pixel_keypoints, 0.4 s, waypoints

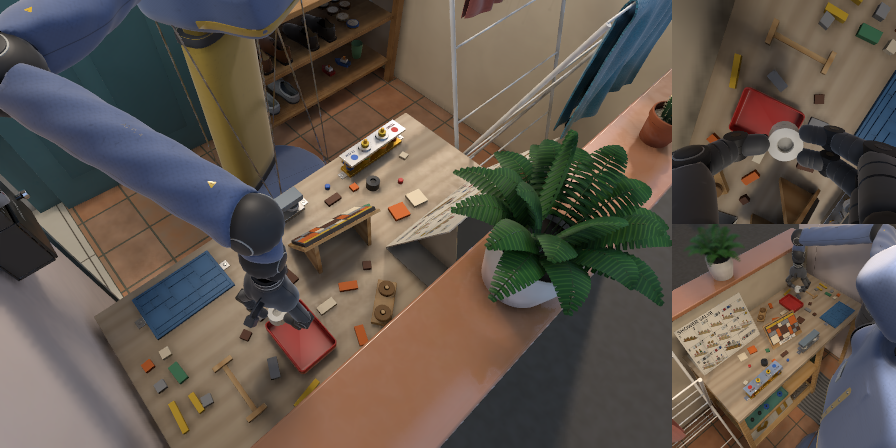R -125 195 901, -2 55 84, -89 -39 23, 32, tips 0 -28 158, 15 26 160, -15 26 160. Base. Camera 1009, 1 -55 -84

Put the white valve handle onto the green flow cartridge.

R468499572476545567463534564t500515493i500486494m500486494 B500500500
